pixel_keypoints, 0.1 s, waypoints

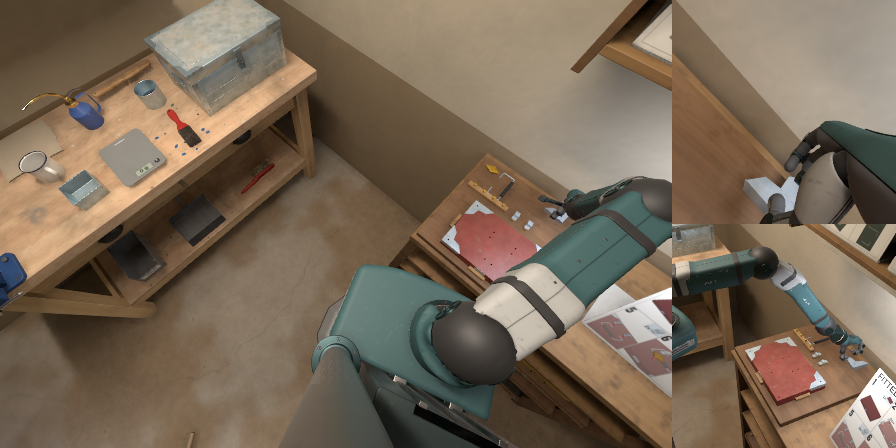R 776 -50 939, 16 38 91, 73 -67 15, 18, tips 17 23 106, 17 70 108, 7 44 74. Camera 907, 0 -36 -93

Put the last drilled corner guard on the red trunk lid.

R744451501719483497723475498t500501500i500500500m500500500
